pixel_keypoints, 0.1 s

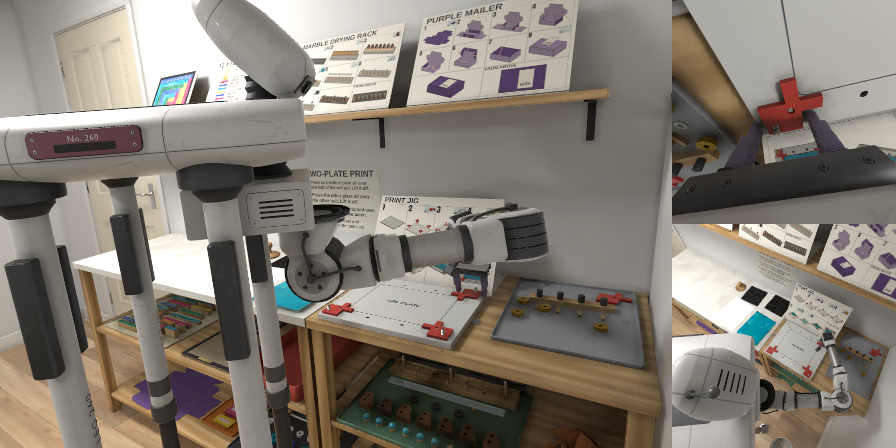R 393 190 1209, 26 83 49, -83 -7 55, 63. Base. Camera 1326, -7 -97 -23

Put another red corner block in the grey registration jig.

R629547500650599498618593502 B500500500
